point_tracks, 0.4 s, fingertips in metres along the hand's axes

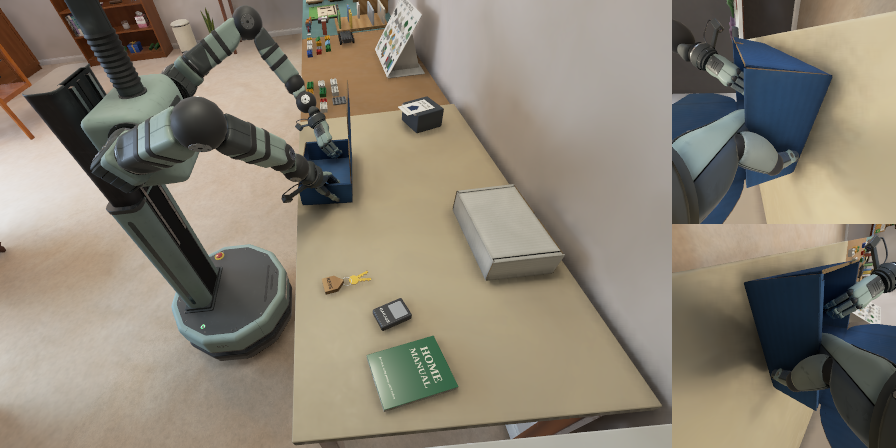R 1 -77 980, 63 65 42, 4 -57 82, 4, tips 12 39 103, 17 56 104, 3 55 105, -11 54 102. L -2 -251 1154, 62 53 58, -2 -73 69, 4, tips 11 -31 103, 17 -47 104, 2 -48 105, -11 -49 102. Base. Camera 1462, -9 -69 -72
0: (309.2, 169.2, 0.930)
1: (335.2, 199.7, 0.971)
2: (335.5, 195.8, 0.990)
3 thumb: (0.012, 0.039, 0.103)
4 index: (0.017, 0.056, 0.104)
5 middle: (0.003, 0.055, 0.105)
6 ring: (-0.011, 0.054, 0.102)
10: (312.3, 129.5, 1.084)
11: (334.3, 151.1, 1.162)
12: (334.4, 154.9, 1.146)
13 thumb: (0.011, -0.031, 0.103)
14 index: (0.017, -0.047, 0.104)
15 middle: (0.002, -0.048, 0.105)
16 ring: (-0.011, -0.049, 0.102)
base: (0.000, 0.000, 0.000)

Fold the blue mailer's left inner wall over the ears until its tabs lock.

0: (309.4, 170.1, 0.928)
1: (335.9, 199.6, 0.972)
2: (335.9, 196.3, 0.989)
3 thumb: (0.012, 0.067, 0.085)
4 index: (0.017, 0.039, 0.098)
5 middle: (0.004, 0.049, 0.103)
6 ring: (-0.011, 0.051, 0.101)
10: (308.8, 130.3, 1.085)
11: (331.2, 151.6, 1.162)
12: (331.5, 154.8, 1.148)
13 thumb: (0.016, -0.061, 0.087)
14 index: (0.016, -0.030, 0.096)
15 middle: (0.003, -0.039, 0.101)
16 ring: (-0.010, -0.044, 0.100)
